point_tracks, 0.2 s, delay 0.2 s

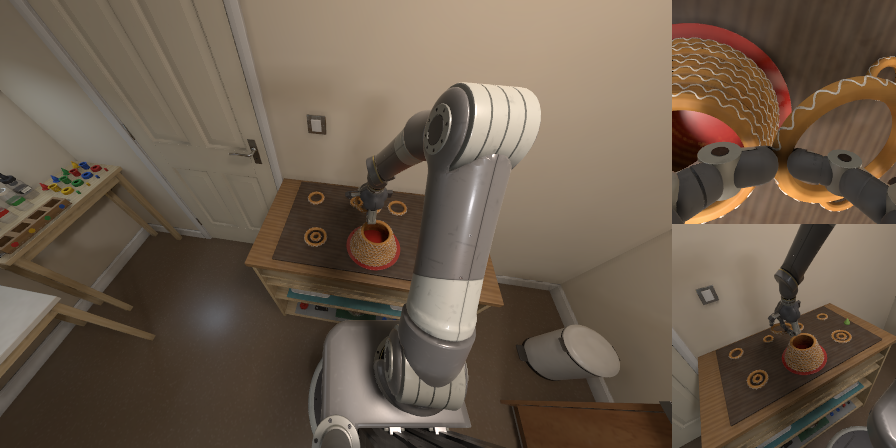R 135 -51 926, 0 42 91, -1 -91 42, 5, tips 0 -16 158, 30 95 176, 0 12 161, -30 96 176. Base. Camera 872, 0 -61 -79
0: (372.1, 195.2, 0.817)
1: (367.9, 213.4, 0.921)
2: (367.5, 208.0, 0.931)
3: (0.000, -0.016, 0.158)
4: (0.030, 0.095, 0.176)
5: (0.000, 0.012, 0.161)
6: (-0.030, 0.096, 0.176)
base: (0.000, 0.000, 0.000)

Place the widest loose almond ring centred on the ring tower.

0: (380.5, 211.9, 0.763)
1: (375.0, 228.9, 0.867)
2: (374.5, 224.2, 0.875)
3: (0.000, -0.011, 0.155)
5: (0.000, 0.002, 0.154)
6: (-0.030, 0.095, 0.176)
